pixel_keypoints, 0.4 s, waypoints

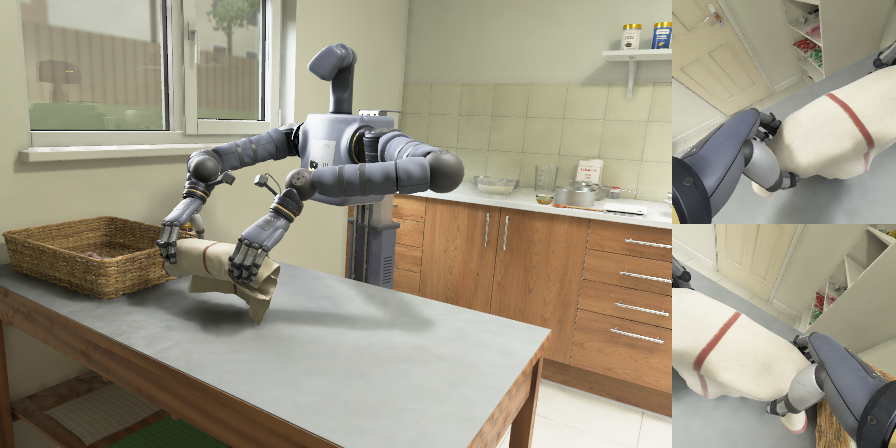R -357 73 1235, 13 98 13, -57 18 -80, 78, tips 12 0 125, 20 95 124, 4 91 125, -12 87 121, -27 89 109. L -192 102 1124, -23 90 37, 57 -18 80, 61, tips 12 -8 124, 20 -86 125, 4 -82 125, -12 -78 122, -27 -80 109. Base. Camera 463, 4 -98 -21

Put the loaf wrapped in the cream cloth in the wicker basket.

R346455496368523492340534501t504513501i501489501m501499500r500501500l500500500 L421476496422544492401555503t503495500i501504500m500502500r500499500l500499500 B500500500
